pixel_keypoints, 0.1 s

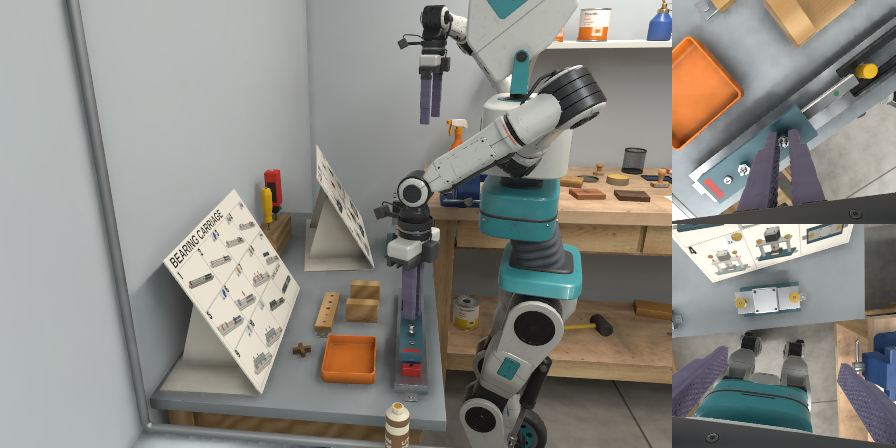R 266 -304 1498, 1 94 34, 37 -32 87, 128. L 155 177 1085, 1 94 34, 60 -28 75, 12. Base. Camera 623, -2 -94 -34

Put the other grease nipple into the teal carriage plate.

R595272500587344500598332500 L576549501576626497571633505 B500500500
